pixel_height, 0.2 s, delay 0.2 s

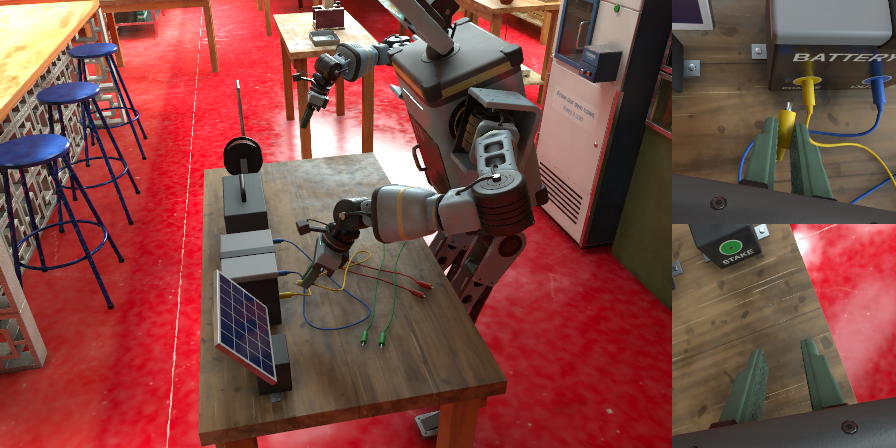R -128 733 1848, -43 90 -3, -4 1 100, 30. L -86 785 1024, -53 85 3, 6 0 100, 12. Base. Camera 903, -1 53 85, 100 3 0

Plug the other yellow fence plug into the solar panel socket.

R303122169500500500500 L311306125499482500488 B500500500
